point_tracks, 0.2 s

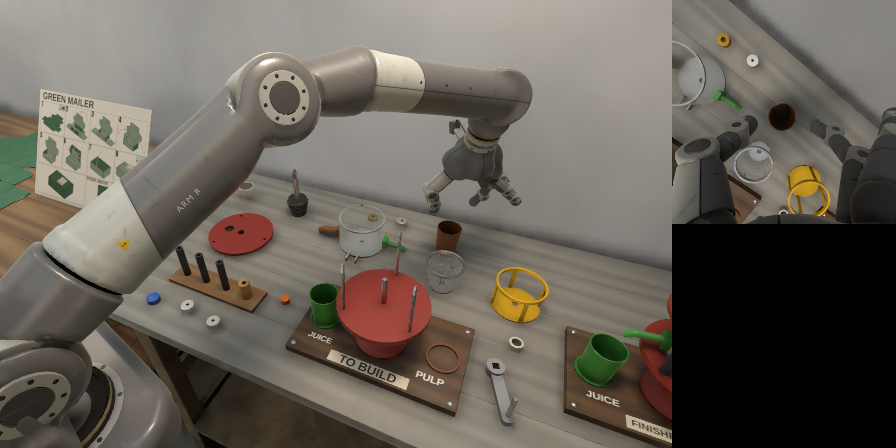R 265 -49 886, -1 58 81, 98 -15 12, 71, tips 0 -48 176, 30 124 157, 0 46 178, -30 125 157. Base. Camera 658, -3 -79 -61
0: (470.1, 162.5, 0.789)
1: (435.2, 203.7, 0.881)
2: (474.0, 197.8, 0.892)
3: (0.000, -0.048, 0.176)
4: (0.030, 0.124, 0.157)
5: (0.000, 0.046, 0.178)
6: (-0.030, 0.125, 0.157)
base: (0.000, 0.000, 0.000)

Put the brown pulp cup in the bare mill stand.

0: (469.7, 172.7, 0.805)
1: (435.6, 211.4, 0.899)
2: (474.3, 205.5, 0.908)
3: (0.000, -0.049, 0.176)
4: (0.030, 0.124, 0.158)
5: (0.000, 0.045, 0.178)
6: (-0.030, 0.124, 0.157)
